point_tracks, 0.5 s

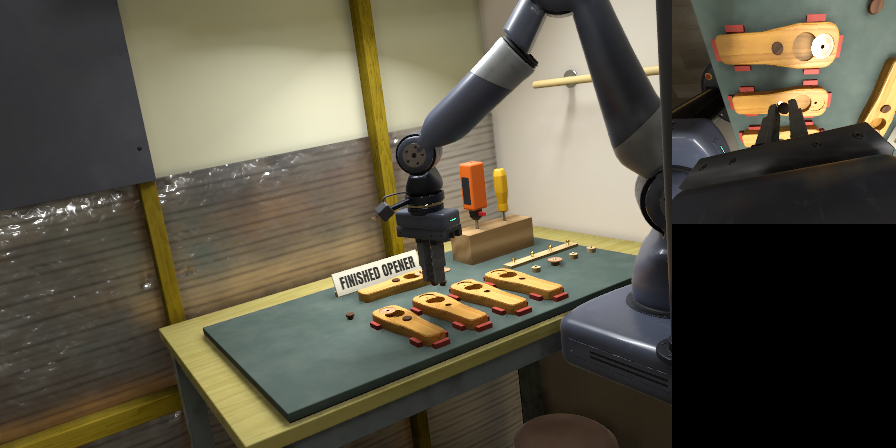R 176 92 1095, 14 97 21, -67 -6 74, 15. Base. Camera 437, -15 -97 -20
0: (425.1, 209.4, 1.069)
1: (440.5, 275.3, 1.082)
2: (425.0, 272.9, 1.108)
base: (0.000, 0.000, 0.000)

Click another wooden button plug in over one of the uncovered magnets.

0: (436.0, 212.4, 1.073)
1: (450.4, 277.7, 1.088)
2: (437.2, 275.7, 1.110)
